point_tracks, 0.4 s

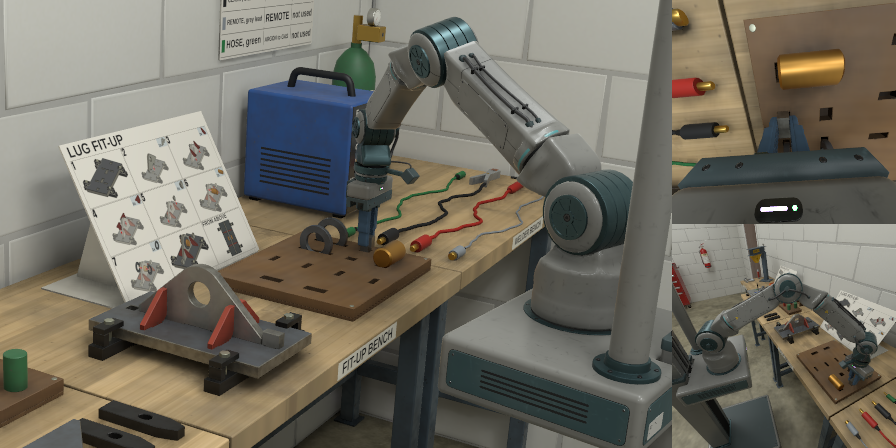R 60 28 2216, -7 96 29, -46 22 -86, 15. Base. Camera 1524, 6 -96 -29
0: (369.9, 178.6, 2.182)
1: (369.2, 235.2, 2.231)
2: (361.4, 239.4, 2.201)
base: (0.000, 0.000, 0.000)

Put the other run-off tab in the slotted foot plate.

0: (363.9, 155.5, 2.150)
1: (361.7, 214.3, 2.193)
2: (357.1, 216.5, 2.176)
